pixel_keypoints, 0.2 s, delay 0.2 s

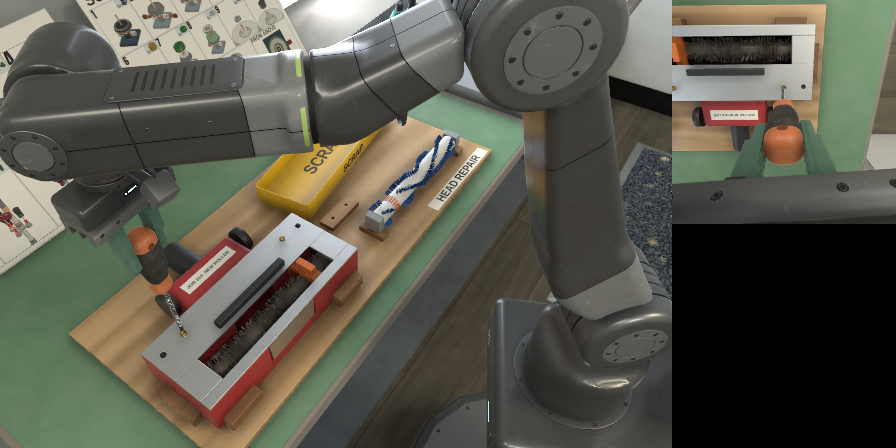R -219 29 625, 3 67 74, -53 64 -56, 31. Base. Camera 1600, -3 -67 -74

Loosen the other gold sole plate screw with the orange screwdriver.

R275418503328533480291537524 B500500500
